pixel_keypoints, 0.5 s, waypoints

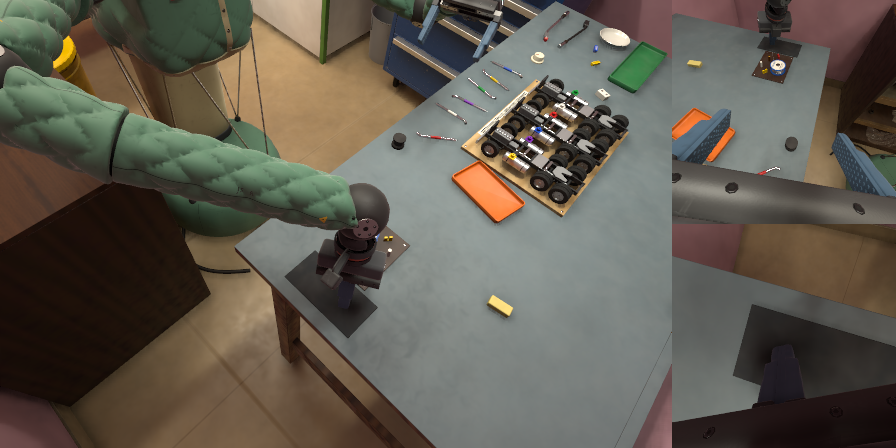R 16 142 757, -11 77 63, -97 -23 11, 0. L 229 -359 819, -44 89 12, -82 -45 36, 110. Camera 1532, 7 -53 -85

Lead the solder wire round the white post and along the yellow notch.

R516536481514610484503606484 L640151500583220500642249500
